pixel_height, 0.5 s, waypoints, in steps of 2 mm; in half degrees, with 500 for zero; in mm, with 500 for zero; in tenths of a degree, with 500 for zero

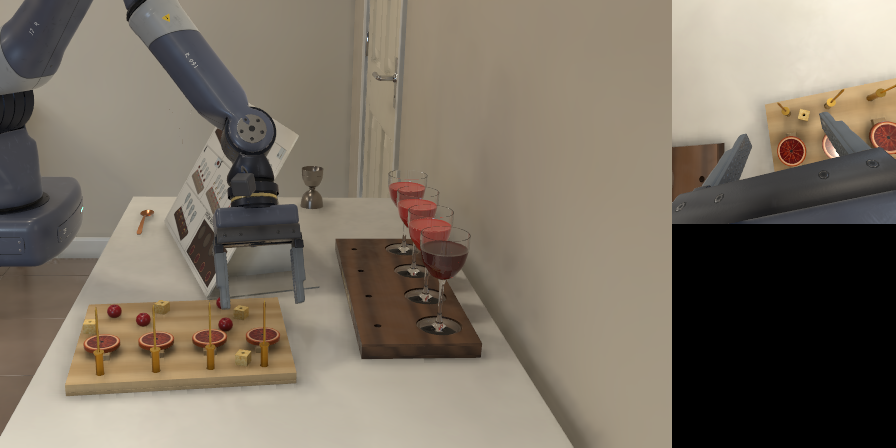R -85 430 1003, 13 87 -47, -97 1 -25, 88. Base. Camera 1348, 1 31 95, 100 -3 0

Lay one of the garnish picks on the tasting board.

R260301456500498500500 B500500500
